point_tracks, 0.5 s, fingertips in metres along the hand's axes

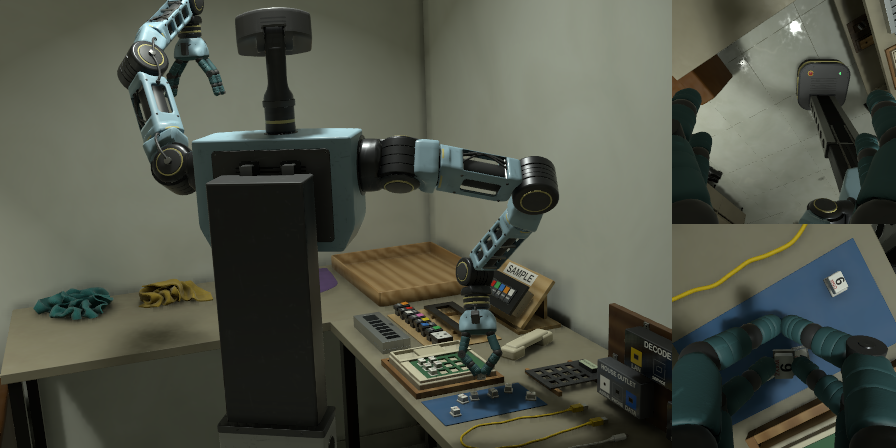R 323 326 1860, 3 98 -19, -98 7 20, 0, tips 19 -9 129, 19 5 128, -19 13 130, -19 -14 130. L -362 -340 2132, 6 97 22, 97 -1 -22, 112, tips 19 66 131, 19 -66 131, -19 -66 131, -19 66 131. Base. Camera 836, -6 -97 -22
0: (476.3, 315.1, 1.883)
1: (484.0, 368.8, 1.858)
2: (474.9, 369.0, 1.862)
3 thumb: (0.019, -0.009, 0.129)
4 index: (0.019, 0.005, 0.128)
5 middle: (-0.019, 0.013, 0.130)
6 ring: (-0.019, -0.014, 0.130)
10: (189.4, 42.4, 2.106)
11: (218.1, 89.1, 2.118)
12: (170.0, 91.2, 2.147)
13 thumb: (0.019, 0.066, 0.131)
14 index: (0.019, -0.066, 0.131)
15 middle: (-0.019, -0.066, 0.131)
16 ring: (-0.019, 0.066, 0.131)
base: (0.000, 0.000, 0.000)

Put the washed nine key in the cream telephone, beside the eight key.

0: (476.4, 309.9, 1.919)
1: (461.0, 360.1, 1.901)
2: (456.9, 358.3, 1.920)
3 thumb: (0.019, -0.006, 0.128)
4 index: (0.019, 0.002, 0.126)
5 middle: (-0.019, 0.002, 0.126)
6 ring: (-0.019, -0.002, 0.125)
10: (189.4, 42.2, 2.105)
11: (218.1, 89.0, 2.117)
12: (170.0, 91.1, 2.147)
